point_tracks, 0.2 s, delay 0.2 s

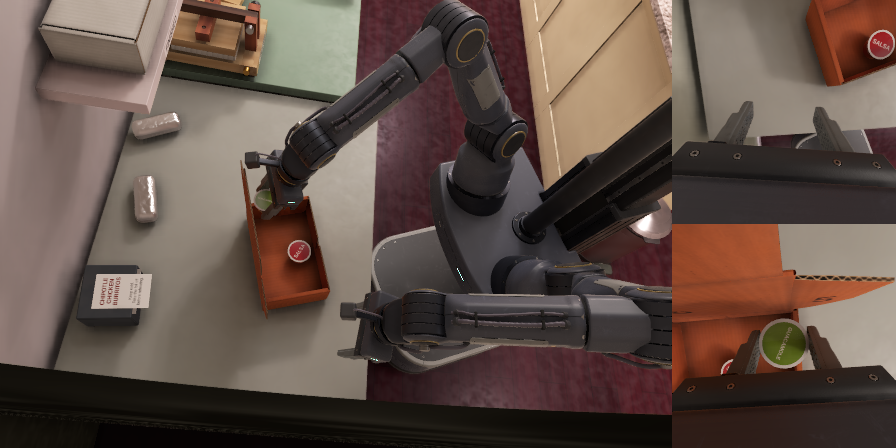R -152 -47 1011, -51 42 75, -22 -91 36, 52. L 25 203 884, -48 29 83, 21 -88 43, 70. Base. Camera 1027, 15 -40 -90
0: (288.1, 172.8, 0.921)
1: (266.8, 216.1, 0.998)
2: (261.3, 186.1, 1.024)
10: (384.5, 324.1, 0.784)
11: (353.1, 308.2, 0.903)
12: (343.4, 355.2, 0.865)
base: (0.000, 0.000, 0.000)

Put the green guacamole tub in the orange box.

0: (293.8, 216.9, 0.894)
1: (271.2, 257.4, 0.971)
2: (265.7, 226.7, 0.997)
10: (384.5, 324.4, 0.784)
11: (353.1, 308.4, 0.903)
12: (343.5, 355.4, 0.865)
